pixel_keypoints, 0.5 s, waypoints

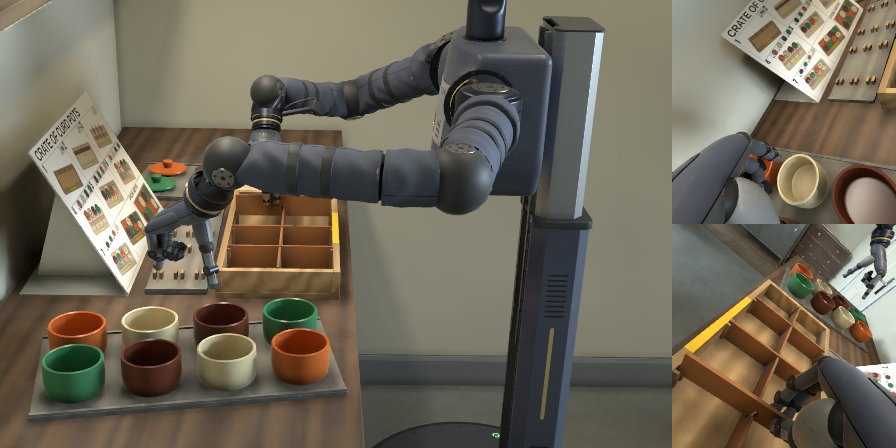R -131 -54 1988, -2 94 34, 0 34 -94, 0, tips 14 40 125, 24 54 125, 6 55 126, -10 43 56, -22 42 51. L -228 71 1465, -2 93 36, 83 22 -52, 66, tips 15 9 124, 15 -102 125, 7 -43 74, -10 -40 66, -21 -39 60. Base. Camera 762, 2 -93 -37

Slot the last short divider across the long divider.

R435391505t501513496i498494497m500493497r500500500l500500500 L346457500369579501329559499t500500500i500500500m499500499l500500499 B500500500
